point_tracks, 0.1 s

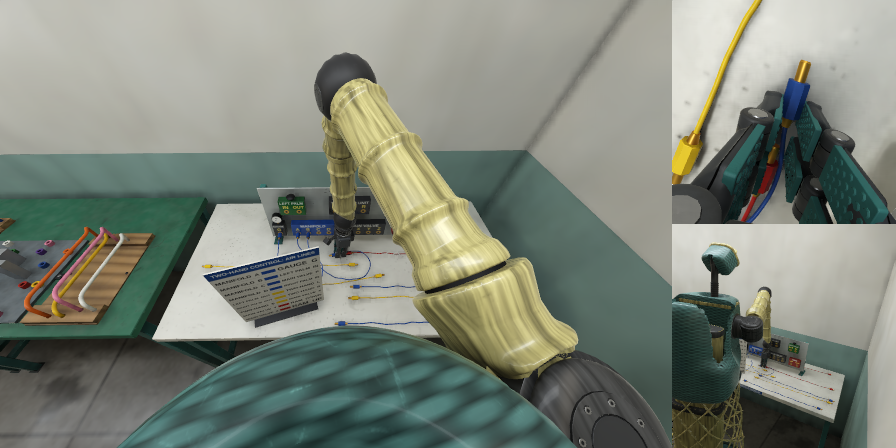R 18 129 1019, -6 66 75, -20 -74 64, 14. Base. Head -16 49. Camera 874, 0 -66 -75
0: (341.3, 235.0, 0.929)
1: (339.9, 254.4, 1.008)
2: (338.3, 248.3, 1.030)
base: (0.000, 0.000, 0.000)
head: (-0.283, 0.853)

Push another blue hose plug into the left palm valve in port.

0: (341.4, 232.9, 0.920)
1: (339.6, 251.5, 1.003)
2: (338.6, 247.9, 1.016)
